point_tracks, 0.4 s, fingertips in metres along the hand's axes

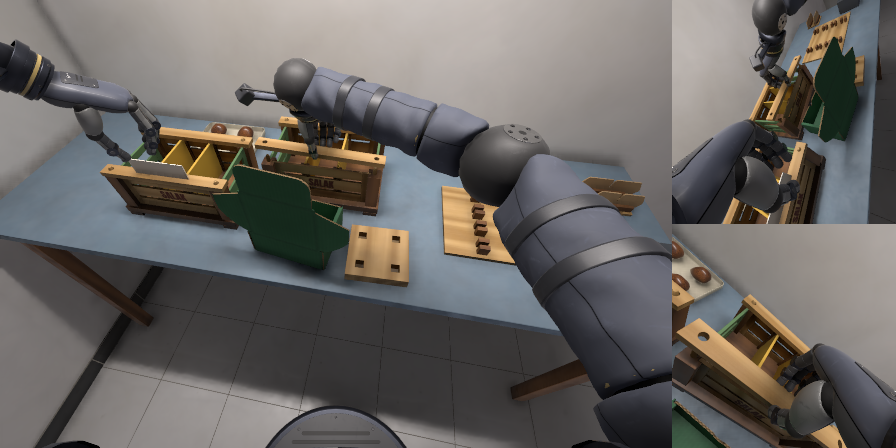R -44 -173 673, 7 62 78, 15 -78 61, 25, tips 15 26 124, 20 66 126, 4 66 126, -12 62 121, -28 61 109. L -341 -126 509, 0 62 79, -84 43 -34, 24, tips 15 -27 124, 21 -67 126, 4 -66 125, -12 -67 122, -27 -69 109. Base. Head 0 52. Camera 606, 0 -62 -78
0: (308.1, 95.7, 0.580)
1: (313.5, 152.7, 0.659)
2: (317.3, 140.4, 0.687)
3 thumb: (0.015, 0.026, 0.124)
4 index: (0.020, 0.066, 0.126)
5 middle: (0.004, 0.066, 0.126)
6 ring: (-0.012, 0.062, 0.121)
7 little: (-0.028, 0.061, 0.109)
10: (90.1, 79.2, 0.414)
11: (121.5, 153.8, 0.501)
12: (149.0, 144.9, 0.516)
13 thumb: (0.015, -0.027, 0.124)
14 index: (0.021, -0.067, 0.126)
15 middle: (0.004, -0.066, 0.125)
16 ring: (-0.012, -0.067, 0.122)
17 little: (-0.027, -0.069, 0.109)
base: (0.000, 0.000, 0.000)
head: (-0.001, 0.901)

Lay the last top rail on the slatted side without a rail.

0: (306.5, 104.0, 0.593)
1: (314.5, 156.7, 0.677)
2: (316.9, 148.3, 0.696)
3 thumb: (0.016, 0.043, 0.120)
4 index: (0.020, 0.055, 0.122)
5 middle: (0.004, 0.060, 0.123)
6 ring: (-0.012, 0.061, 0.121)
10: (90.1, 79.1, 0.414)
11: (121.5, 153.7, 0.501)
12: (149.0, 144.9, 0.516)
15 middle: (0.004, -0.065, 0.125)
16 ring: (-0.012, -0.068, 0.122)
17 little: (-0.027, -0.070, 0.109)
head: (0.001, 0.901)
